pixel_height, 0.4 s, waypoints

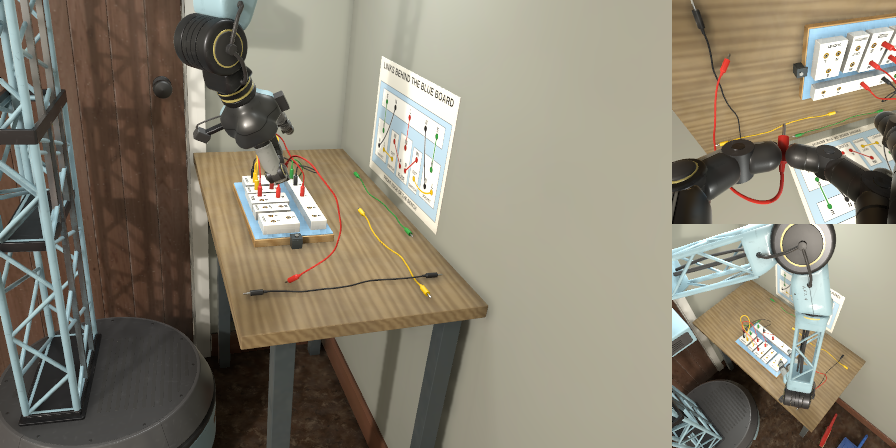R -72 382 988, 37 83 41, -23 -34 91, 3, tips 0 -14 159, 30 94 176, 0 11 161, -30 103 173. Camera 616, 4 44 90, 100 -8 0

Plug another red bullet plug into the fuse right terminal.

R271168182492463460497t500516490i500501500m500476484r500505497
